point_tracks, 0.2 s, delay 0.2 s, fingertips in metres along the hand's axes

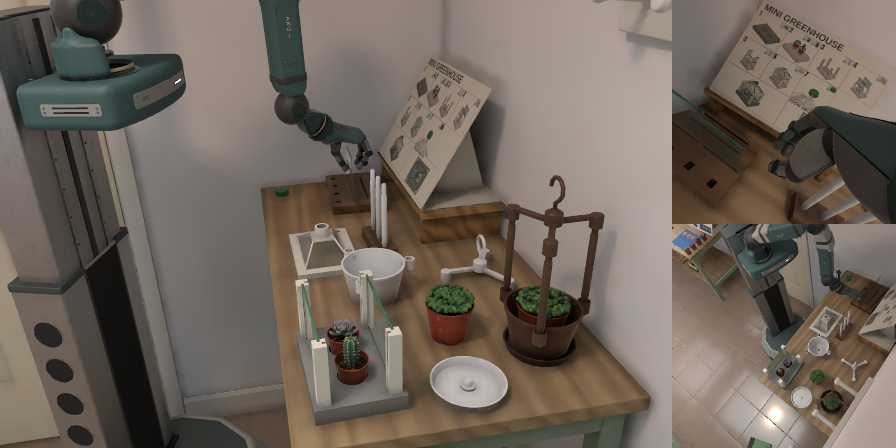R 39 -146 1443, 14 71 69, 96 -27 8, 16, tips 15 31 125, 23 62 125, 6 63 125. Base. Camera 652, -5 -90 -43
0: (344.5, 122.3, 1.360)
1: (343.8, 165.1, 1.441)
2: (357.9, 161.2, 1.444)
3 thumb: (0.015, 0.031, 0.125)
4 index: (0.023, 0.062, 0.125)
5 middle: (0.006, 0.063, 0.125)
base: (0.000, 0.000, 0.000)

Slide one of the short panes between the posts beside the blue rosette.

0: (352.9, 116.0, 1.440)
1: (347.0, 152.2, 1.533)
2: (360.5, 150.0, 1.536)
